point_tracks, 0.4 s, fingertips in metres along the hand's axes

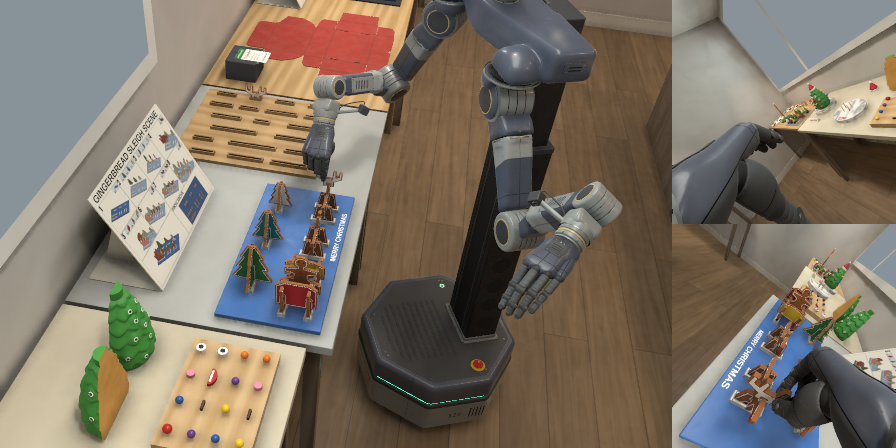R -34 -133 1973, -4 78 62, -21 60 -77, 0, tips 15 37 125, 16 55 126, 7 43 69, -10 41 61, -22 40 55. L 335 142 1329, -38 88 30, 57 -3 82, 96, tips 15 12 123, 21 -106 124, 4 -106 125, -13 -107 122, -28 -104 102. Base. Camera 2128, 6 -75 -66
0: (323.9, 136.4, 1.898)
1: (323.5, 172.1, 1.980)
2: (321.9, 176.1, 1.965)
3 thumb: (0.015, 0.037, 0.125)
4 index: (0.016, 0.055, 0.126)
5 middle: (0.007, 0.043, 0.069)
6 ring: (-0.010, 0.041, 0.061)
7 little: (-0.022, 0.040, 0.055)
10: (547.7, 243.7, 1.293)
11: (528.3, 296.6, 1.376)
12: (505.4, 304.2, 1.281)
13 thumb: (0.015, 0.012, 0.123)
14 index: (0.021, -0.106, 0.124)
15 middle: (0.004, -0.106, 0.125)
16 ring: (-0.013, -0.107, 0.122)
17 little: (-0.028, -0.104, 0.102)
base: (0.000, 0.000, 0.000)

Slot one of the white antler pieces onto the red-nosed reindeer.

0: (323.6, 139.0, 1.904)
1: (323.3, 174.5, 1.986)
2: (321.6, 178.6, 1.970)
3 thumb: (0.016, 0.043, 0.123)
4 index: (0.017, 0.050, 0.125)
7 little: (-0.021, 0.040, 0.056)
10: (547.7, 243.7, 1.293)
11: (528.3, 296.6, 1.376)
12: (505.3, 304.2, 1.281)
